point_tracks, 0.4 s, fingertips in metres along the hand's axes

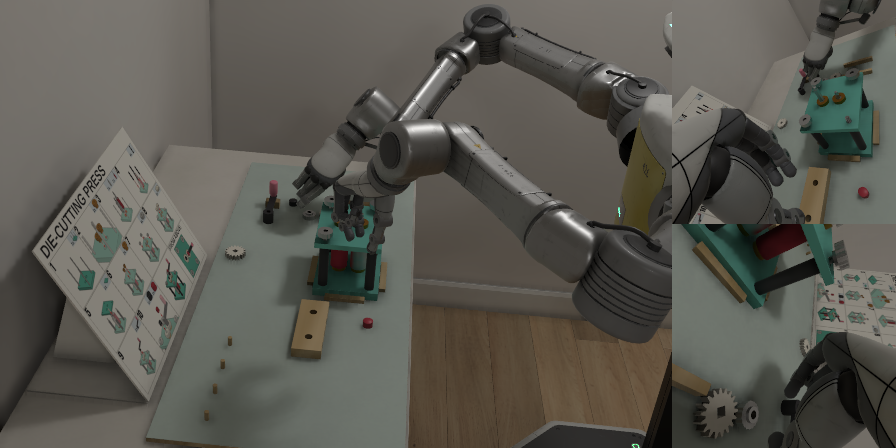R -60 -51 1842, -51 58 63, -43 46 -78, 23, tips 15 24 122, 17 78 123, 6 47 80, -11 43 72. L 43 21 1383, -5 86 51, 57 45 -69, 31, tips 15 -27 134, 26 -74 135, 7 -74 135, -11 -43 71. Base. Camera 958, 5 -86 -51
0: (335.7, 162.3, 1.767)
1: (310.5, 193.8, 1.859)
2: (301.2, 202.9, 1.826)
3 thumb: (0.015, 0.024, 0.122)
4 index: (0.017, 0.078, 0.123)
5 middle: (0.006, 0.047, 0.080)
6 ring: (-0.011, 0.043, 0.072)
10: (368.2, 167.9, 1.322)
11: (372.6, 243.8, 1.366)
12: (353.2, 229.0, 1.401)
13 thumb: (0.015, -0.027, 0.134)
14 index: (0.026, -0.074, 0.135)
15 middle: (0.007, -0.074, 0.135)
16 ring: (-0.011, -0.043, 0.071)
base: (0.000, 0.000, 0.000)

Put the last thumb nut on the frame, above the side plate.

0: (337.2, 172.1, 1.781)
1: (311.7, 203.7, 1.871)
2: (302.4, 212.4, 1.838)
3 thumb: (0.015, 0.023, 0.122)
10: (368.3, 167.9, 1.322)
11: (372.6, 243.8, 1.366)
12: (353.3, 229.0, 1.401)
13 thumb: (0.014, -0.027, 0.134)
15 middle: (0.007, -0.075, 0.135)
